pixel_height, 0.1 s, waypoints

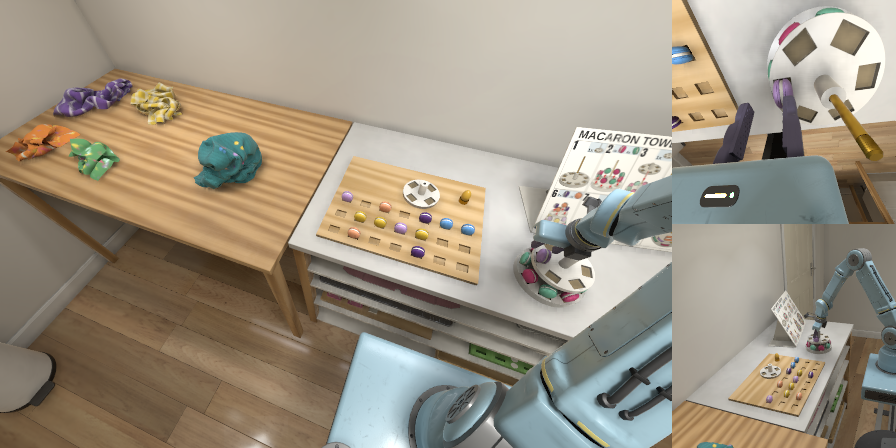R 521 587 340, 8 97 23, 95 0 -32, 36. Base. Camera 712, 0 82 57, 100 0 0

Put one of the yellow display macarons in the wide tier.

R534230164494461501500 B500500500
